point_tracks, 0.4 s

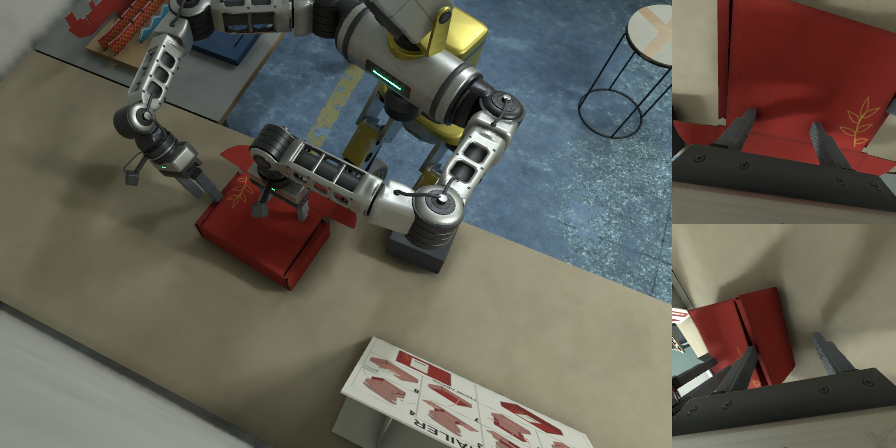R -281 -65 1074, 51 64 58, -67 -12 73, 77. L -104 -39 1019, 1 43 90, -85 -47 24, 76. Base. Camera 990, -1 -43 -90
0: (166.3, 152.8, 1.005)
1: (216.5, 194.6, 1.038)
2: (194.9, 191.0, 1.109)
10: (277.4, 173.8, 0.911)
11: (265.3, 193.3, 1.031)
12: (303.7, 215.1, 1.008)
base: (0.000, 0.000, 0.000)

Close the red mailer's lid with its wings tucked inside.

0: (175.1, 141.2, 0.965)
1: (224.2, 184.4, 1.026)
2: (194.4, 177.4, 1.080)
10: (277.0, 176.2, 0.915)
11: (264.8, 195.7, 1.035)
12: (303.1, 217.4, 1.012)
